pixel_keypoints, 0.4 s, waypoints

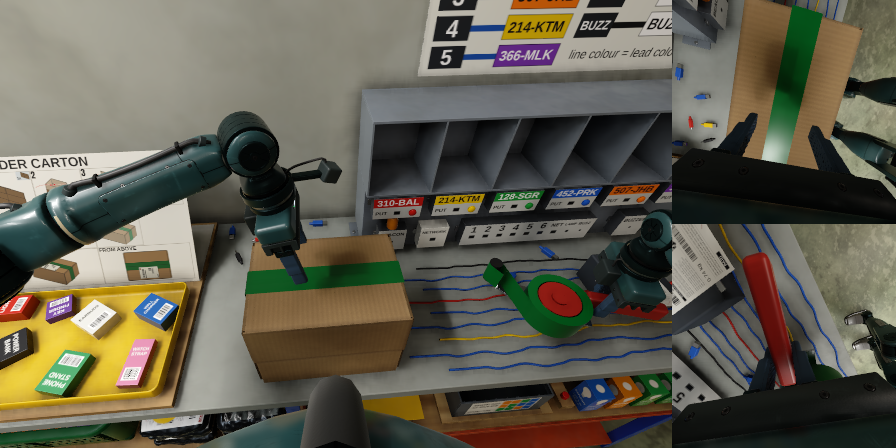R 503 154 636, 3 69 72, -23 71 -67, 22. L -59 51 530, 21 69 69, 8 69 -72, 72. Base. Head 0 44. Camera 656, 0 -72 -70

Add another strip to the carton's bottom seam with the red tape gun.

R795554404745577439750593468 L437464499 B500500500
